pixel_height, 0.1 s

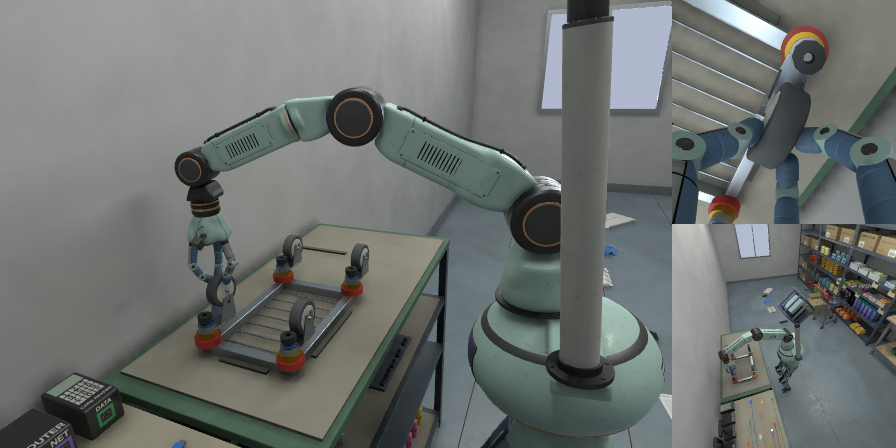R -287 444 912, 2 100 -1, -87 2 49, 21, tips 0 -25 147, 12 10 144, -12 10 144. Base. Camera 607, -2 34 94, 100 4 0

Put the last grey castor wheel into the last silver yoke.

R217280152500500500485t500521491i500485496m501485496 B500500500
